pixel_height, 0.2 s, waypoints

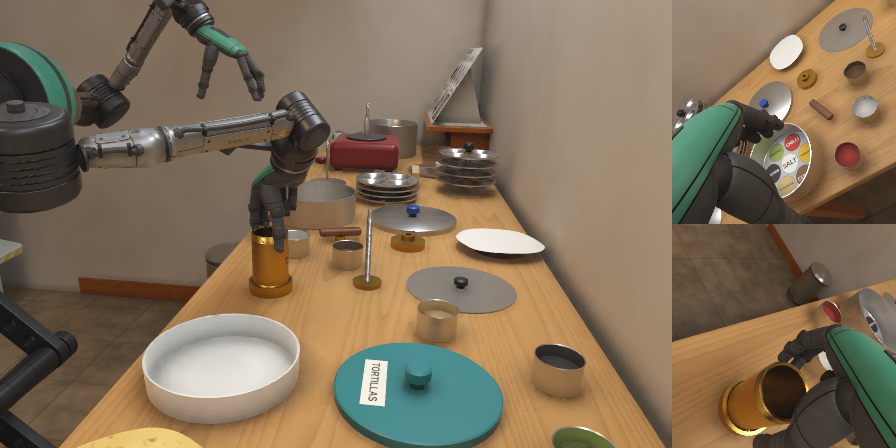R -102 285 804, 0 100 -1, -43 0 90, 74, tips 15 3 124, 24 91 126, 6 91 126, -10 40 66, -22 39 59. L -218 88 1109, 0 100 0, -99 0 12, 96, tips 15 12 123, 21 -106 124, 4 -106 125, -13 -107 122, -28 -104 102. Base. Camera 384, 1 31 95, 100 -2 0

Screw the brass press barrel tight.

R269234099500500500496t500503500i500498500m500497500r500500499l500500500 L228093296 B500500500
